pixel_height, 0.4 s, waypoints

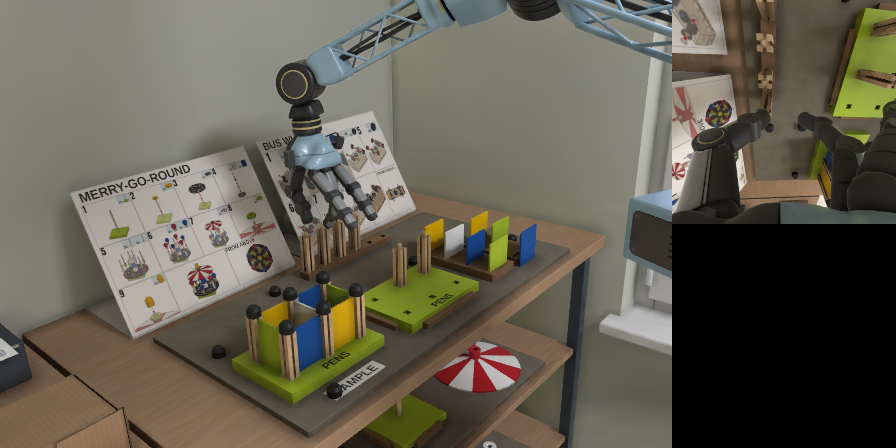R -64 468 1272, 5 100 -4, 73 -6 -68, 37, tips 0 -31 176, 30 124 157, 0 29 178, -30 124 157. Camera 627, -2 36 93, 100 5 0

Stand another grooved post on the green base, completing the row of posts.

R304216153502500501501t500500500i500500500m500500500r500500500
